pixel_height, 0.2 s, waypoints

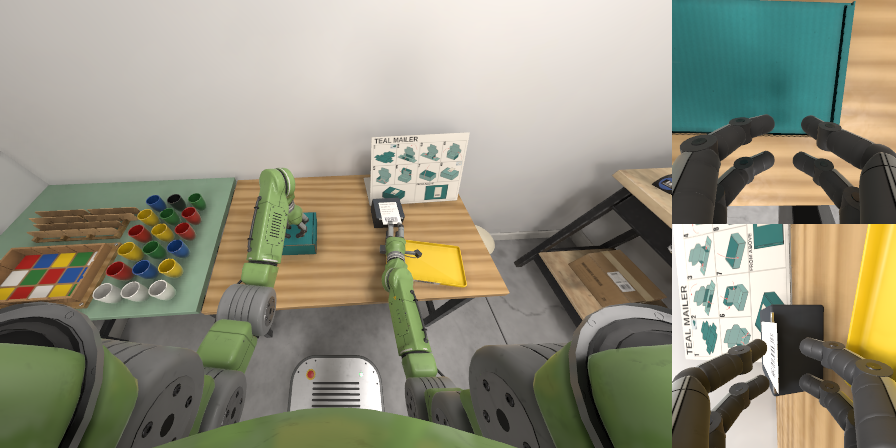R 228 736 499, 15 27 95, 2 96 -28, 28, tips 18 -22 146, 18 22 147, -18 22 147, -18 -22 147. L -153 667 444, 0 100 7, 100 -1 3, 22, tips 18 22 146, 18 -16 145, -18 -16 145, -18 16 145. Base. Head 0 54. Camera 811, 0 81 58, 100 0 0

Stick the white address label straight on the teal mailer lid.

R392228076500500500501t500500500i500500500m500500500r500500500 L292230144500500500499t500499501i500495501m500495501r500505501 B500500500
